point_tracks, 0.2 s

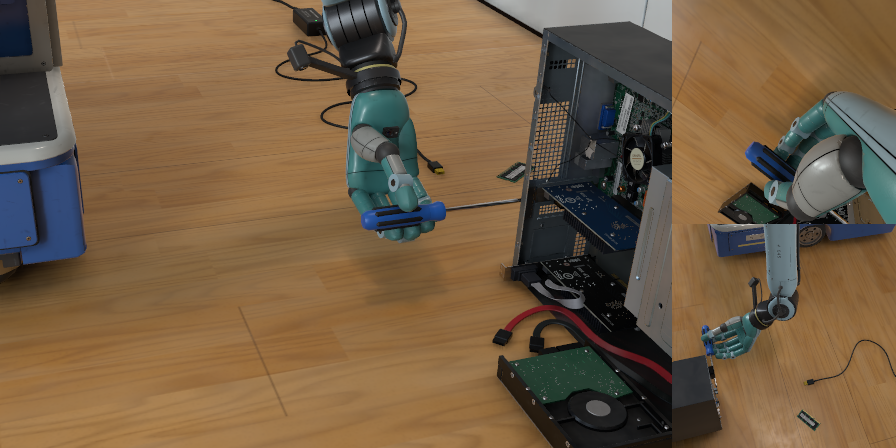R 73 -12 1041, 35 60 -72, -16 79 59, 19, tips 18 38 148, 25 75 149, 5 74 149, -14 70 145, -33 71 130. Camera 573, 3 -88 -47
0: (361.2, 152.6, 1.127)
1: (404.9, 198.2, 1.030)
2: (397.9, 226.1, 1.053)
3: (0.018, 0.038, 0.148)
4: (0.025, 0.075, 0.149)
5: (0.005, 0.074, 0.149)
6: (-0.014, 0.070, 0.145)
7: (-0.033, 0.071, 0.130)

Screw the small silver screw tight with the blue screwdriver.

0: (362.8, 152.4, 1.127)
1: (405.3, 203.5, 1.034)
2: (401.0, 220.6, 1.048)
3: (0.017, 0.052, 0.144)
4: (0.025, 0.068, 0.147)
5: (0.004, 0.069, 0.148)
6: (-0.014, 0.068, 0.144)
